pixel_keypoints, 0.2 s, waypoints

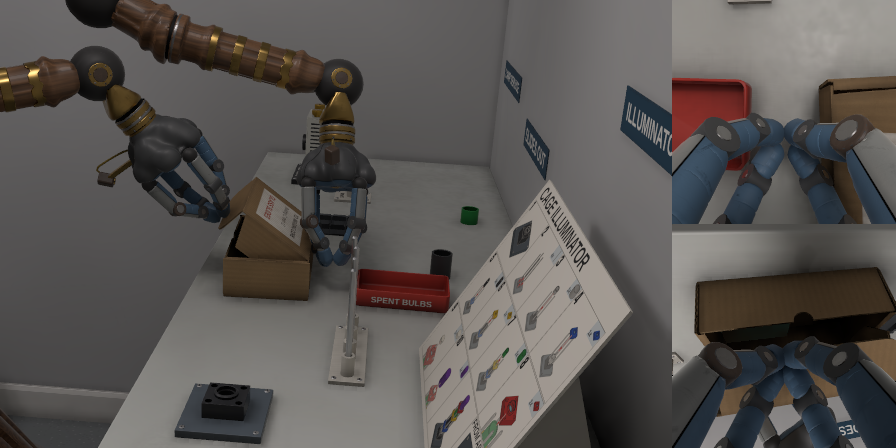R -195 -26 1422, 58 71 41, 55 -71 45, 1, tips 0 -11 179, 13 -2 180, 1 10 179, -12 0 179. L -3 49 1418, -3 99 -10, -75 -9 -66, 8, tips 0 14 179, 13 0 179, 0 -14 179, -17 1 181. Base. Camera 565, 5 -95 -32

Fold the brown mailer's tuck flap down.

R330374495374463496380452495t500504498i493499496m500496497r504500498 L499435500491543501502544499t500500500i500500500m500501499r498500500 B501500500
